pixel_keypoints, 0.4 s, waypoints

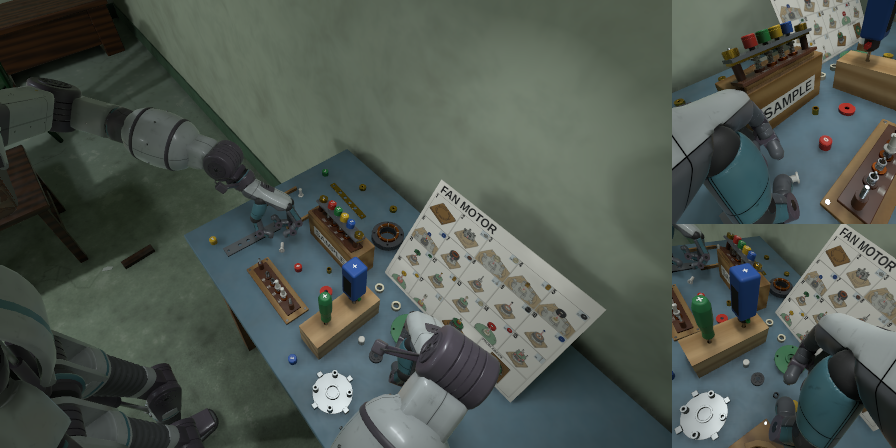R 116 257 811, -27 67 69, 32 -61 72, 8, tips 24 38 133, 26 78 136, 9 54 92. L -157 36 1191, 6 90 43, -99 9 -6, 10, tips 24 -36 133, 26 -80 135, 8 -54 92. Base. Camera 999, -2 -62 -79

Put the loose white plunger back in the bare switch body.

R587655500559714497562692502t500499500i500500500m500500499 L437460548435525516449522516t500500500i500500500m500500500 B500500500
